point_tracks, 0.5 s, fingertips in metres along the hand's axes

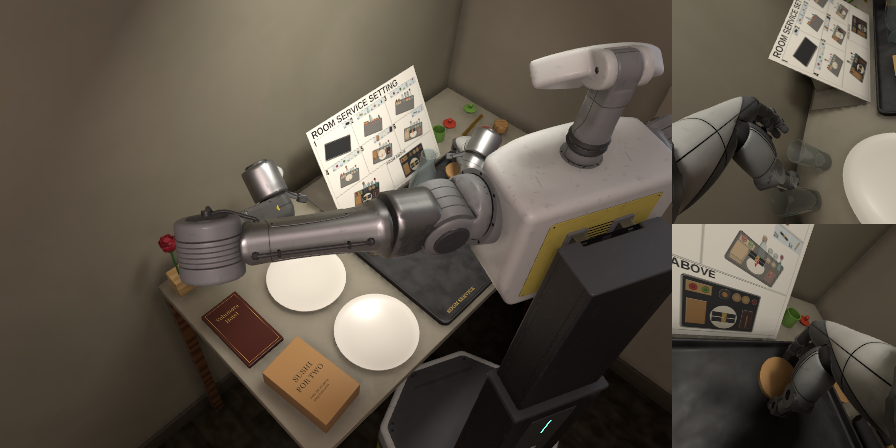R 365 -169 1739, 0 61 79, -7 -79 61, 45, tips 11 7 134, 17 88 136, 7 48 72, -11 45 63. L -162 -56 1424, -18 58 80, -7 80 -60, 65, tips 12 -10 134, 25 -91 135, 7 -91 135, -11 -92 131. Base. Camera 1282, 0 -63 -78
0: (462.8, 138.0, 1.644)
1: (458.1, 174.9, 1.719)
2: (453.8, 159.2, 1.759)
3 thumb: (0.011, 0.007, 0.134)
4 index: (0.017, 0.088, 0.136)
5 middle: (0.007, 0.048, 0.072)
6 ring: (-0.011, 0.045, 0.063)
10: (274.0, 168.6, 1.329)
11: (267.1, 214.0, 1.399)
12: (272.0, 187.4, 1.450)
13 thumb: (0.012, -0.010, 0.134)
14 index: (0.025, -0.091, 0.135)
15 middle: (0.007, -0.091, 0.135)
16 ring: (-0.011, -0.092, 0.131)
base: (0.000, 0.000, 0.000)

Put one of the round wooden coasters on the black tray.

0: (462.3, 141.0, 1.652)
1: (456.9, 175.8, 1.732)
2: (453.7, 163.7, 1.762)
3 thumb: (0.011, 0.014, 0.134)
4 index: (0.016, 0.083, 0.135)
10: (226.9, 188.5, 1.319)
11: (222.4, 234.1, 1.386)
12: (222.1, 206.3, 1.436)
